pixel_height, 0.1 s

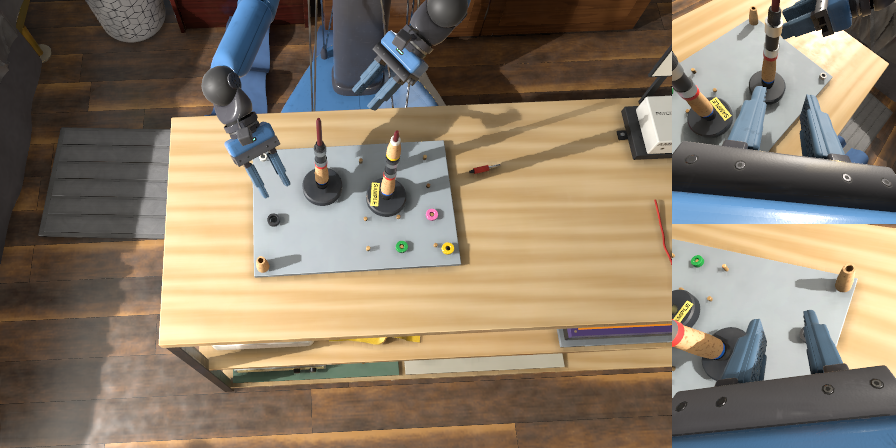R -132 1172 552, 42 63 -65, -85 1 -53, 40. L 58 1069 700, -65 57 -50, -61 0 79, 37. Base. Camera 1290, 0 93 37, 100 0 0

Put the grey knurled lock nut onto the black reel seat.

R271201092500507502500 L367095221 B500500500
